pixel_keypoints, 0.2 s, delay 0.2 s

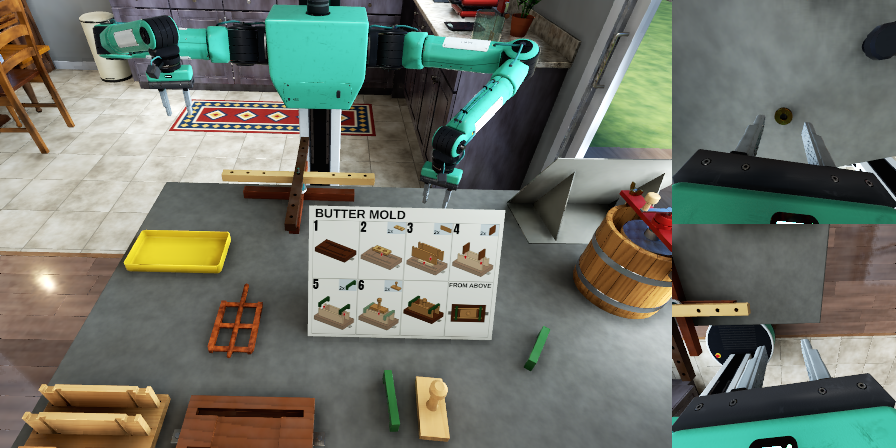R -448 -324 1126, -2 76 65, -99 8 -13, 46. L 308 -70 1226, -2 76 65, -90 -30 32, 51. Base. Camera 787, 2 -76 -65

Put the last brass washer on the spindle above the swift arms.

R333266500 L604422507586465507607475507 B500500500
